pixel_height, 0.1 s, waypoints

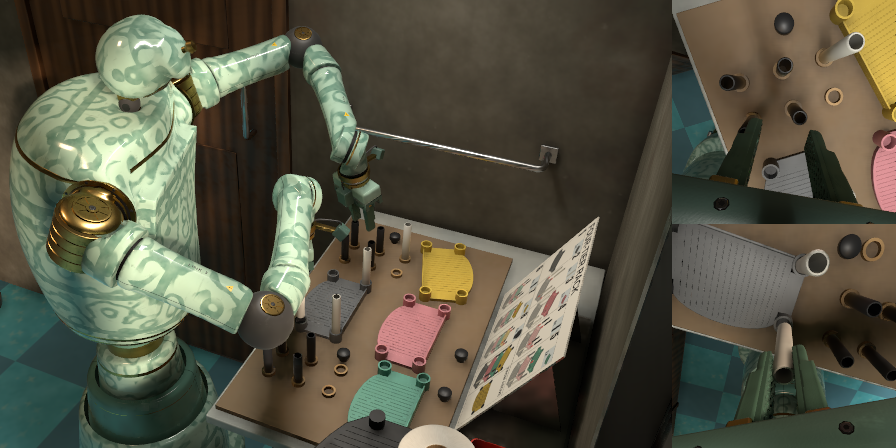R -58 974 1146, 1 100 0, 13 0 -99, 17. L 76 971 1361, 18 98 13, 61 -1 -79, 40. Base. Camera 1114, 1 59 81, 100 -2 0

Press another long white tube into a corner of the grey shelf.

R299282137500500500483 L362219144500500500500 B500500500
